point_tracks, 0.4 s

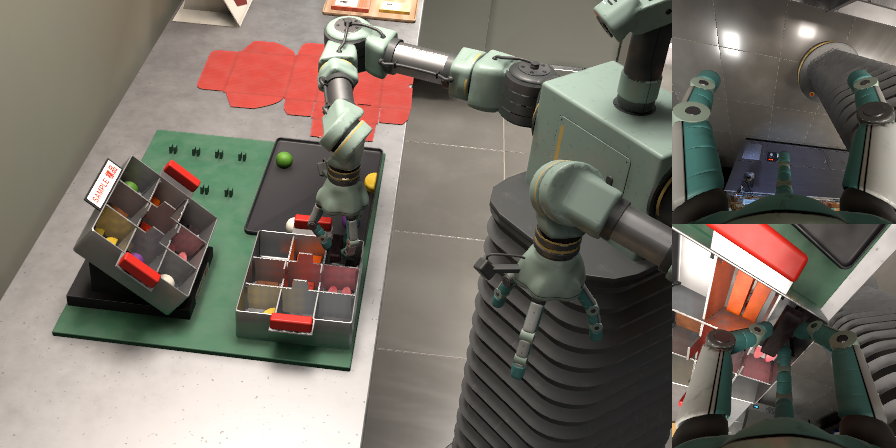R 8 38 1920, -4 81 59, 99 9 -6, 27, tips 0 -23 147, 18 11 146, -18 11 146. L 279 151 1418, -4 81 59, -54 -52 66, 142, tips 0 82 147, 71 -41 147, -71 -41 147. Base. Camera 1259, 4 -81 -59
0: (341.9, 190.2, 1.850)
1: (326.7, 241.9, 1.922)
2: (351.6, 244.2, 1.919)
3: (0.000, -0.023, 0.147)
4: (0.018, 0.011, 0.146)
5: (-0.018, 0.011, 0.146)
10: (551.0, 264.4, 1.347)
11: (498.5, 299.1, 1.472)
12: (577.6, 367.7, 1.365)
13: (0.000, 0.082, 0.147)
14: (0.071, -0.041, 0.147)
15: (-0.071, -0.041, 0.147)
base: (0.000, 0.000, 0.000)

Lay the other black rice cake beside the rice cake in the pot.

0: (341.9, 190.2, 1.850)
1: (325.3, 241.8, 1.922)
2: (353.0, 244.3, 1.919)
3: (0.000, -0.026, 0.147)
4: (0.021, 0.012, 0.146)
5: (-0.021, 0.012, 0.146)
